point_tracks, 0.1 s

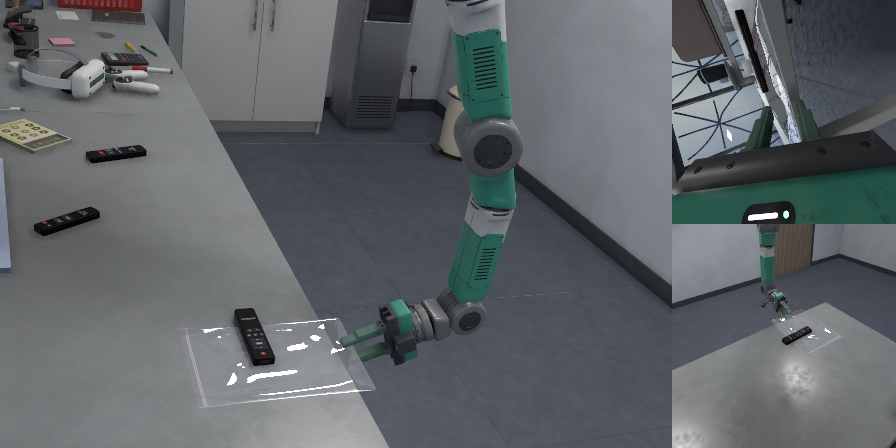R 25 229 1462, -93 31 -17, 18 83 53, 32. Base. Camera 1612, 14 -88 -45
0: (409.3, 326.7, 1.483)
1: (346.2, 338.3, 1.448)
2: (351.1, 359.5, 1.476)
base: (0.000, 0.000, 0.000)

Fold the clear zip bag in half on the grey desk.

0: (409.3, 326.6, 1.483)
1: (346.5, 339.5, 1.450)
2: (350.8, 358.2, 1.474)
